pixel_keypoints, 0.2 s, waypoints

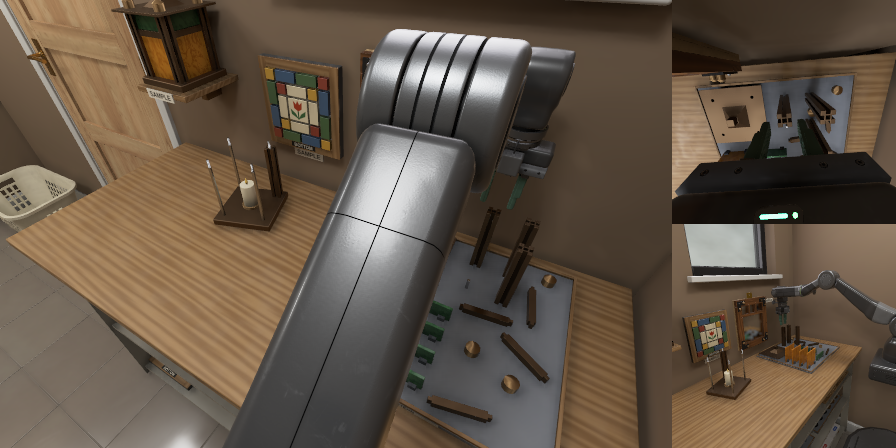R 309 -50 658, 3 75 66, 86 32 -40, 38. Base. Camera 596, -3 -75 -66

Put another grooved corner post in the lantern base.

R674400535 B500500500
